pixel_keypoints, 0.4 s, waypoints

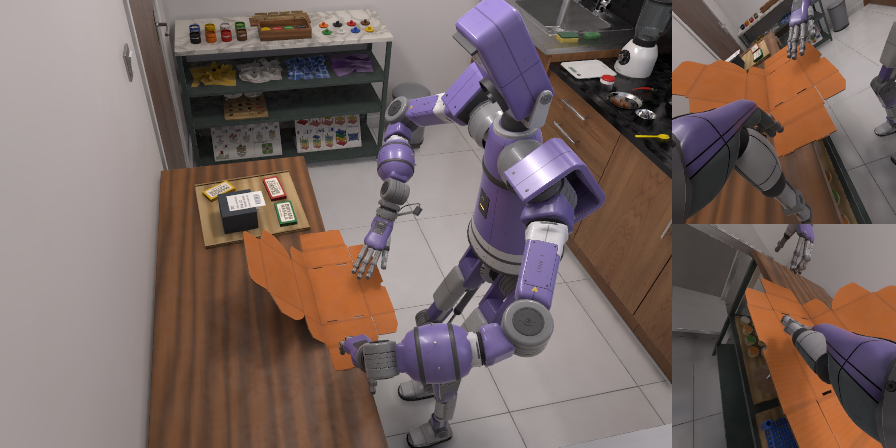R 125 117 1612, -7 79 61, -47 51 -72, 28, tips 56 104 74, 26 141 100, 4 153 102, -17 145 97. L 64 346 1274, -2 74 67, 36 64 -68, 96, tips 15 13 123, 21 -104 125, 5 -107 125, -13 -107 122. Base. Camera 2030, 2 -74 -67

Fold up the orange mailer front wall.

R543511500542549502534564498i500503496m500500500r500500500 L525671501533746501514686501t500500500i500498499m500500500r500500500 B500500499
